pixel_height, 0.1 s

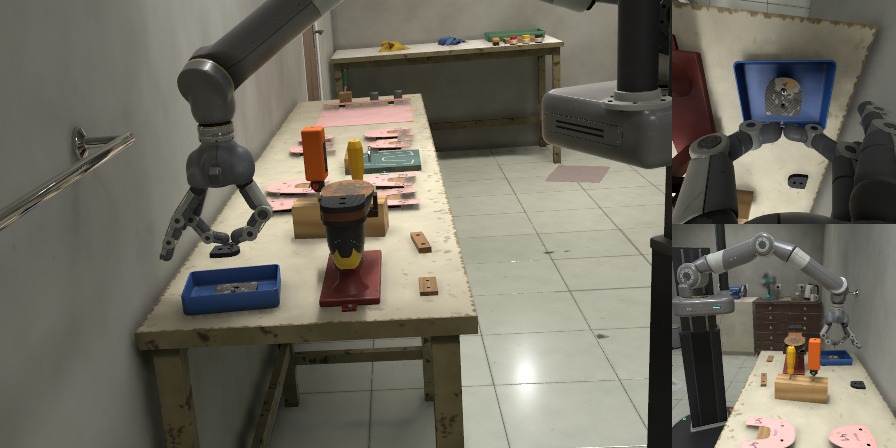R -215 420 1392, 0 100 1, -100 0 2, 1, tips 0 -15 158, 30 103 172, 0 9 160, -30 109 170. Base. Camera 518, -2 28 96, 100 8 0

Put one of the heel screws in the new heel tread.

R229241097500500500499t500504498i500497502m500495498r500502499 B500500500
